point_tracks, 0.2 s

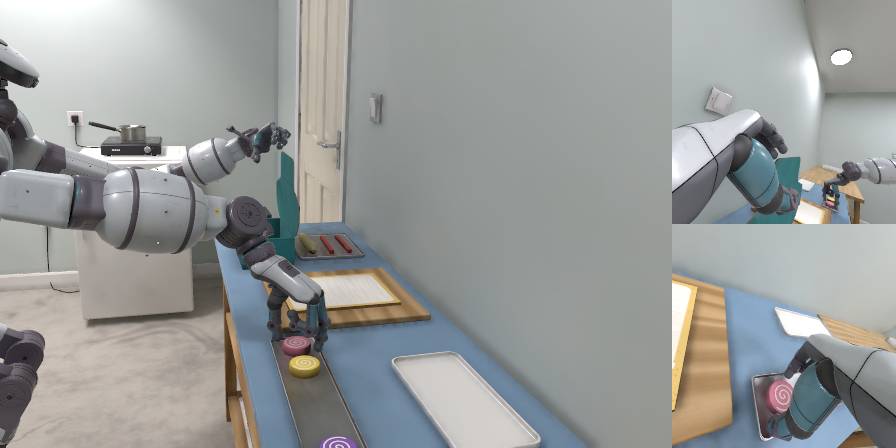R -75 222 1089, -3 96 27, 91 13 -39, 45, tips 21 13 154, 21 102 155, 9 54 92. L -214 -228 1719, 3 60 -80, -75 55 38, 63, tips 21 -16 153, 30 -99 155, 6 -100 154. Base. Camera 531, 3 -97 -26
0: (297.2, 278.8, 1.058)
1: (282.2, 332.8, 1.102)
2: (311.5, 340.0, 1.077)
3: (0.021, 0.013, 0.154)
4: (0.021, 0.102, 0.155)
5: (0.009, 0.054, 0.092)
10: (268.3, 130.9, 1.815)
11: (256.3, 157.1, 1.735)
12: (275.1, 141.0, 1.703)
13: (0.021, -0.016, 0.153)
14: (0.030, -0.099, 0.155)
15: (0.006, -0.100, 0.154)
base: (0.000, 0.000, 0.000)

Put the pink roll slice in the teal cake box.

0: (297.3, 279.0, 1.058)
1: (283.1, 333.1, 1.102)
2: (310.8, 339.9, 1.077)
3: (0.021, 0.017, 0.154)
4: (0.021, 0.099, 0.155)
5: (0.009, 0.054, 0.093)
10: (268.3, 131.0, 1.815)
11: (256.3, 157.2, 1.735)
12: (275.2, 141.1, 1.703)
14: (0.030, -0.100, 0.155)
